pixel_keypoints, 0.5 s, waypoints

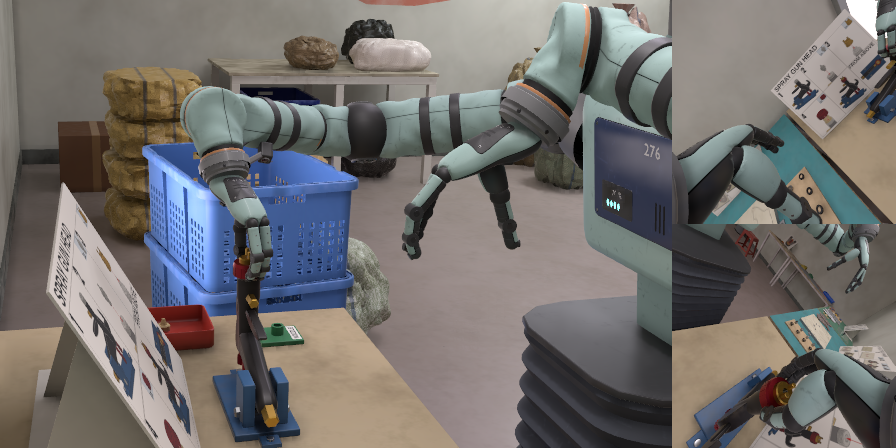R -112 54 1180, -5 96 29, 47 28 -84, 33, tips 15 16 105, 20 62 105, 5 61 105. L 116 16 849, -4 96 27, 96 -4 27, 81, tips 13 10 103, 18 -89 104, 3 -90 105. Base. Camera 1350, 4 -96 -27

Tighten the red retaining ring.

R413424501411550504412571495t500497500i500503500m500503500 L635331500674521500574528500 B500500500
